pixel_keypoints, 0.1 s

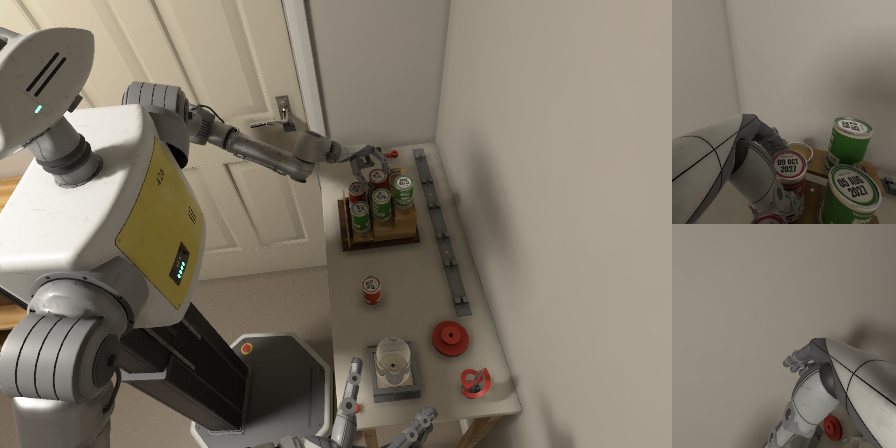R 80 240 598, 53 -72 45, 82 57 -5, 104, tips 9 -10 133, 25 112 135, 7 113 135, -11 113 131. L 126 -139 1257, 57 74 36, -72 66 -21, 49, tips 12 -13 134, 26 -79 136, 7 -78 136, -12 -47 60. Base. Camera 1894, -11 -59 -80

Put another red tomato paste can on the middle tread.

R511864500 L519382499532442498549417500t500501500i500499500m500499500r500500500 B500500500
